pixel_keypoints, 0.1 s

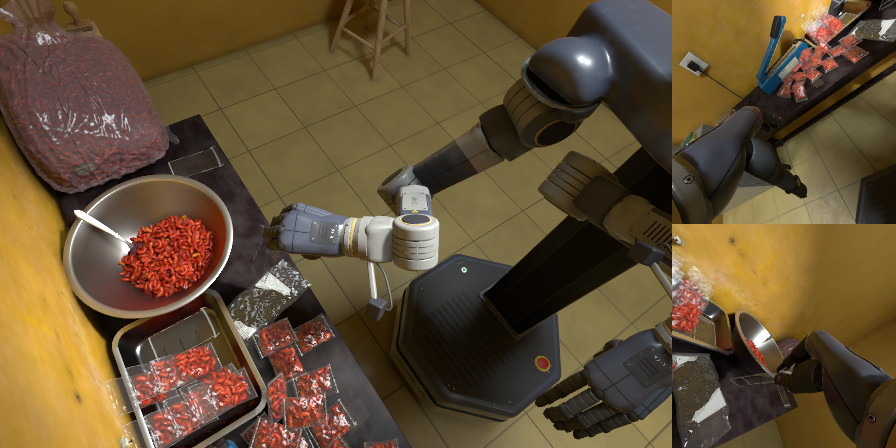R -101 35 694, -60 11 80, -79 -24 -56, 0, tips 14 38 126, 16 53 126, 6 43 71, -10 40 63, -22 40 57. L 336 221 586, -7 50 86, 84 -44 32, 96, tips 15 12 123, 21 -106 124, 4 -106 125, -13 -107 122, -28 -104 102. Camera 1520, 7 -50 -86

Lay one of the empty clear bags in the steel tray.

R470554439437557452426553453t502508498i501493498m500500500r500500500l500500500 L793705500761699500708768500
